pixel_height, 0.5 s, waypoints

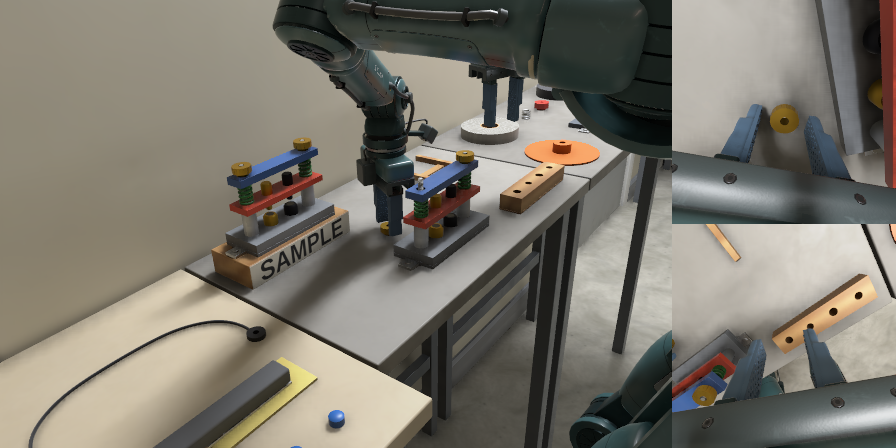R 264 305 975, 0 100 0, 90 0 43, 39. L 55 434 857, 0 100 0, 32 0 -95, 44. Base. Camera 456, -3 45 89, 100 7 0

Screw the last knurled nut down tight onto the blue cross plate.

L388224015500500500500 B500500500
